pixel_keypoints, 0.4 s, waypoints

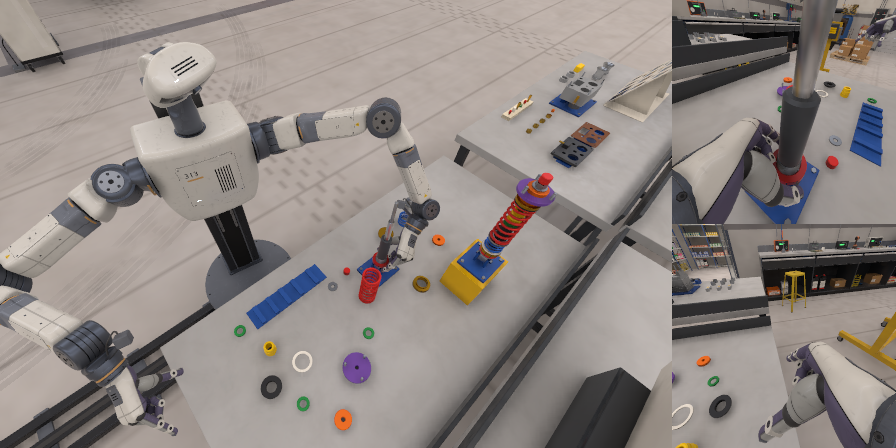R -356 392 685, 57 40 72, 19 79 -59, 72, tips 15 -12 123, 15 106 124, 6 43 74, -10 40 66, -21 39 60. L 158 119 1051, -66 48 58, -6 -80 60, 44, tips 15 -6 124, 15 -88 125, 6 -43 72, -10 -41 62, -21 -39 57. Base. Camera 987, 3 -60 -80

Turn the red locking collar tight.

R282763500342725503337800497t500500500i500500500m500500499r500500500l500500500 L568512523539538501552562502t500501500i500500500m500499501r500500503l500500502 B500500500
